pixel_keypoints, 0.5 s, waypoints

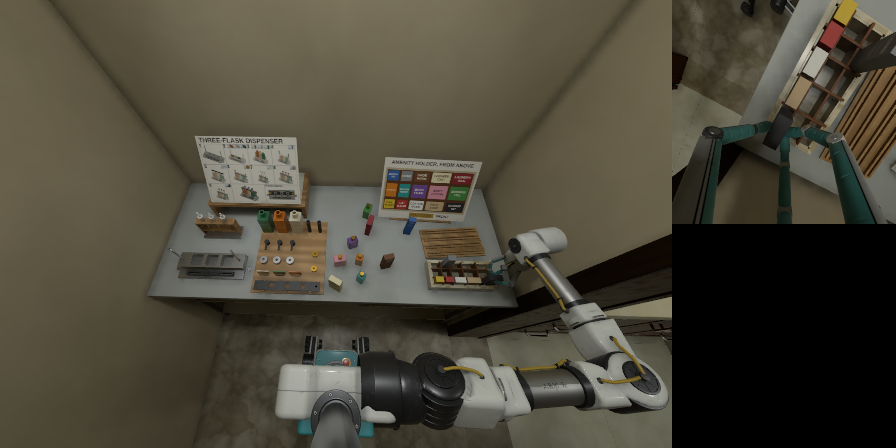R 634 204 1016, 1 52 85, 5 -85 52, 14, tips 0 -26 200, 5 4 200, -5 4 200. Base. Camera 1100, -1 -50 -87

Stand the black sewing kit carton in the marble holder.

R670558515654579517653572510t500516496i493490496m506490496 B500501500
